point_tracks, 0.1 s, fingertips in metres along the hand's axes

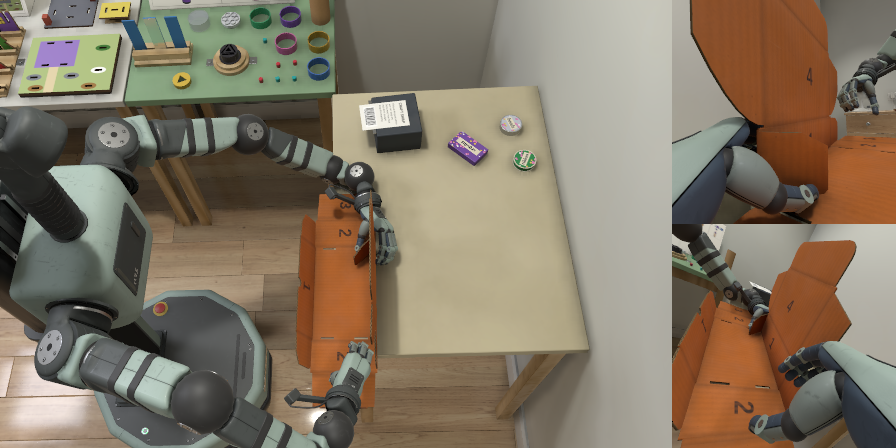R 15 273 1295, -14 3 99, 56 -82 11, 55, tips 13 6 104, 17 73 106, 3 73 105, -10 74 102. L 76 75 1463, -22 98 2, -69 -17 70, 45, tips 16 -10 104, 17 -67 105, 3 -69 105, -10 -69 102. Base. Camera 2155, -5 -47 -88
0: (352.9, 372.4, 1.176)
1: (332.2, 376.5, 1.291)
2: (353.3, 344.9, 1.299)
3 thumb: (0.013, 0.006, 0.104)
4 index: (0.017, 0.073, 0.106)
5 middle: (0.003, 0.073, 0.105)
6 ring: (-0.010, 0.074, 0.102)
10: (380.5, 204.1, 1.461)
11: (358.6, 253.4, 1.486)
12: (379.7, 259.3, 1.441)
13 thumb: (0.016, -0.010, 0.104)
14 index: (0.017, -0.067, 0.105)
15 middle: (0.003, -0.069, 0.105)
16 ring: (-0.010, -0.069, 0.102)
base: (0.000, 0.000, 0.000)

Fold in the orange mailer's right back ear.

0: (355.9, 395.6, 1.171)
1: (330.3, 383.7, 1.287)
2: (357.6, 357.3, 1.288)
3 thumb: (0.013, 0.005, 0.104)
6 ring: (-0.010, 0.073, 0.102)
10: (379.8, 206.7, 1.468)
11: (357.4, 255.6, 1.495)
12: (379.3, 261.8, 1.447)
13 thumb: (-0.002, -0.004, 0.102)
14 index: (0.018, -0.061, 0.105)
15 middle: (0.003, -0.068, 0.105)
